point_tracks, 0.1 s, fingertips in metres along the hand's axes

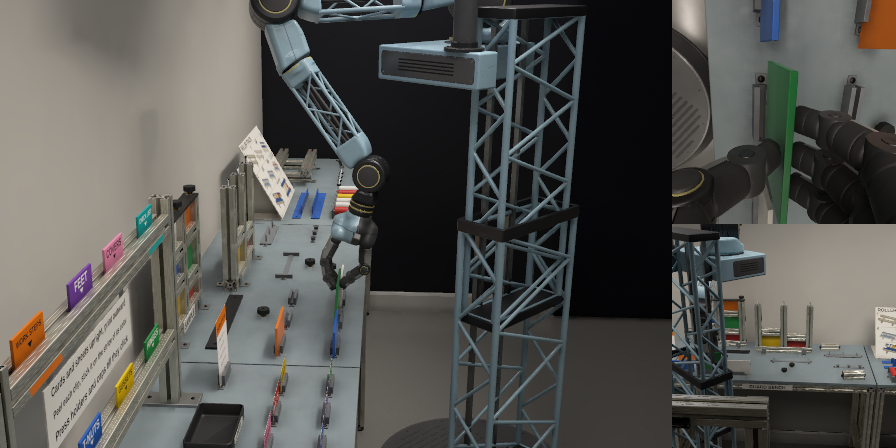R 9 135 2088, -28 92 28, -96 -28 -3, 2, tips 0 -13 176, 30 12 178, 0 12 178, -30 11 178. Base. Camera 1621, 1 -96 -28
0: (352.1, 233.1, 2.054)
1: (342.6, 278.8, 2.088)
2: (334.2, 276.3, 2.087)
3 thumb: (0.000, -0.013, 0.176)
4 index: (0.030, 0.012, 0.178)
5 middle: (0.000, 0.012, 0.178)
6 ring: (-0.030, 0.011, 0.178)
base: (0.000, 0.000, 0.000)

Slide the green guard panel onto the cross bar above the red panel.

0: (344.3, 214.1, 2.047)
1: (335.1, 260.2, 2.081)
2: (327.3, 258.0, 2.081)
3 thumb: (0.000, -0.002, 0.171)
4 index: (0.030, 0.005, 0.176)
5 middle: (0.000, 0.006, 0.176)
6 ring: (-0.030, 0.005, 0.176)
